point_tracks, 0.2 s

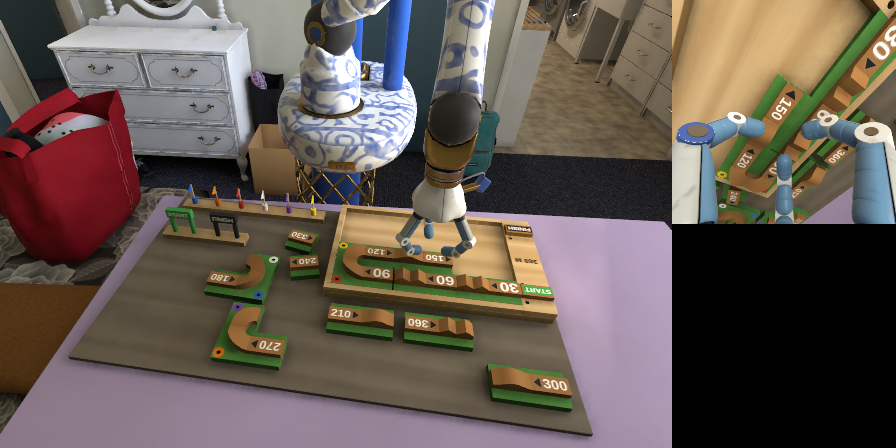R 172 44 740, 1 78 63, -8 62 -78, 43, tips 0 -31 133, 25 15 132, -24 15 132. Base. Camera 594, 0 -76 -65
0: (439.0, 193.0, 0.665)
1: (427.4, 236.0, 0.765)
2: (430.7, 259.0, 0.716)
3: (0.000, -0.031, 0.133)
4: (0.025, 0.015, 0.132)
5: (-0.024, 0.015, 0.132)
base: (0.000, 0.000, 0.000)

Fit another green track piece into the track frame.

0: (409.3, 193.8, 0.659)
1: (398.7, 237.1, 0.758)
2: (405.3, 259.3, 0.713)
3: (0.000, -0.029, 0.133)
4: (0.023, 0.013, 0.131)
5: (-0.022, 0.013, 0.132)
